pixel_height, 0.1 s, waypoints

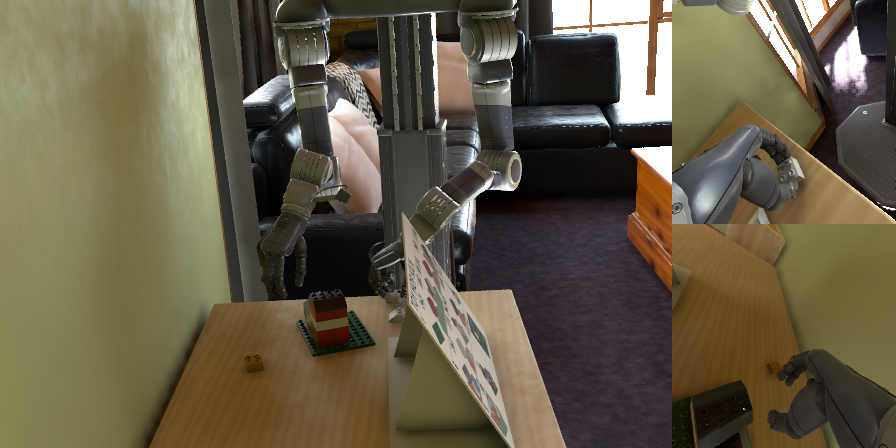R -141 647 1546, 0 100 0, -60 0 -80, 42, tips 15 18 124, 24 75 125, 7 76 125, -10 40 66, -21 39 59. L 70 753 1719, 0 100 0, 90 0 -43, 26, tips 15 -27 124, 23 -67 125, 6 -67 125, -10 -40 63, -21 -39 57. Base. Camera 777, -2 32 95, 100 8 0

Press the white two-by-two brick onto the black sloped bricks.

R266290117500450500502t500500500i500500500m500500500r500501501l500500501 L390278058500501500485t503468488i498517495m499517493r500500496l501500498 B500500500
